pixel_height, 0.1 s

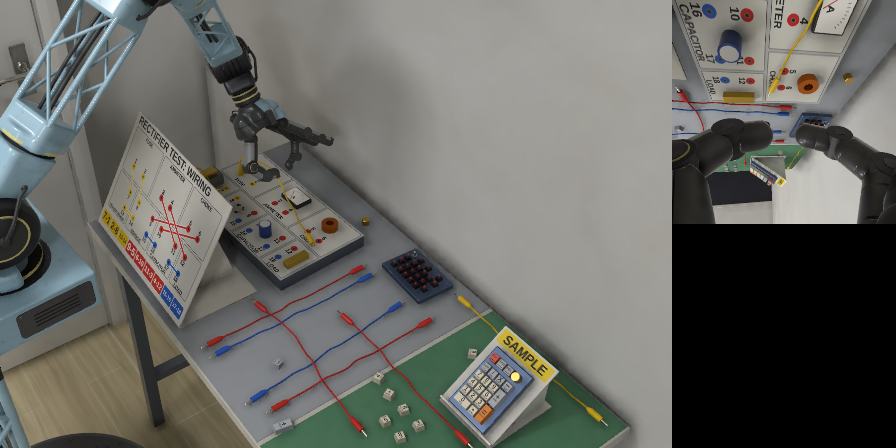R -110 1175 1535, 41 87 -28, 72 -11 69, 19, tips 0 -22 157, 30 123 158, 0 20 160, -30 123 158. Base. Camera 1358, 0 65 76, 100 -1 0

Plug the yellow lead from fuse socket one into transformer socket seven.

R296190156498515494501t500500500i500501499m500501500r500502498 B500500500
